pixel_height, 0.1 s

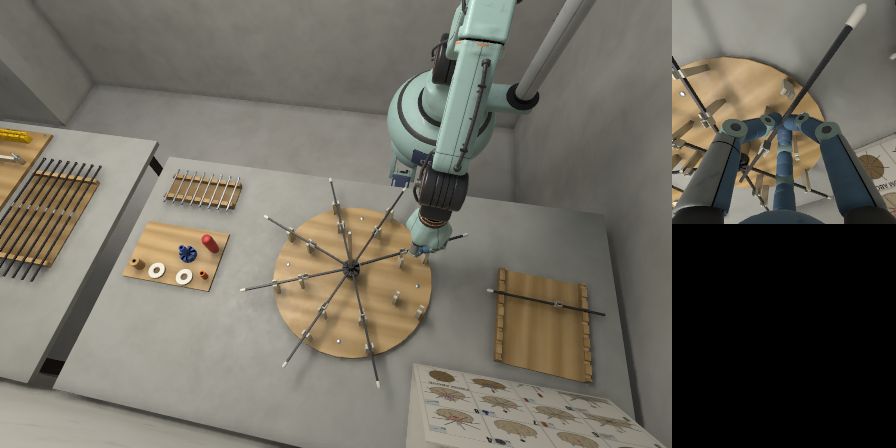R 161 814 369, 0 100 0, 25 0 -97, 1, tips 0 -11 146, 5 5 146, -6 5 145. Base. Camera 929, -5 88 47, 100 5 0

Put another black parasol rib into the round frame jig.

R417250098500506500505t500517491i482488486m517489488 B500500500
